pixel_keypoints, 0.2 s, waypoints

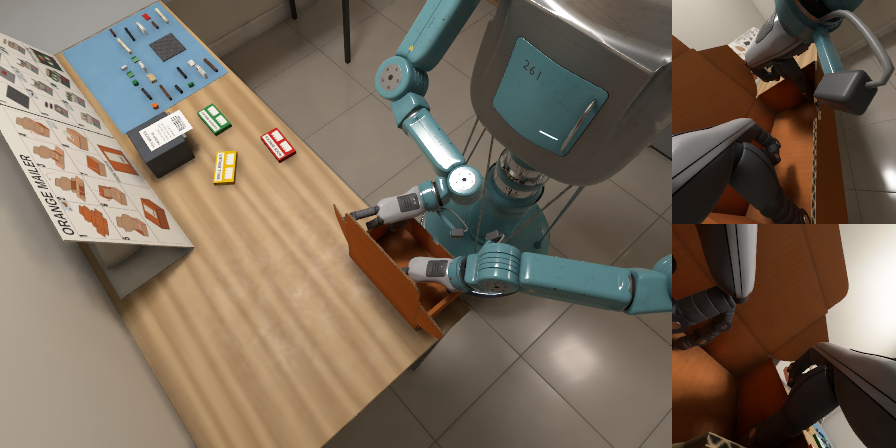R 68 4 926, -57 32 76, -79 4 -61, 77, tips 29 -18 121, 21 42 63, 4 106 125. L 183 126 909, 3 44 90, 97 21 -13, 76, tips 14 16 121, 21 -42 63, 5 -109 123. Base. Camera 892, -6 -44 -89

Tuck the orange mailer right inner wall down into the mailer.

R562471494546502495513507506t486506502i500500500m500501500 L593562520604596518566584517t500497501i500500500m499502502 B500500500
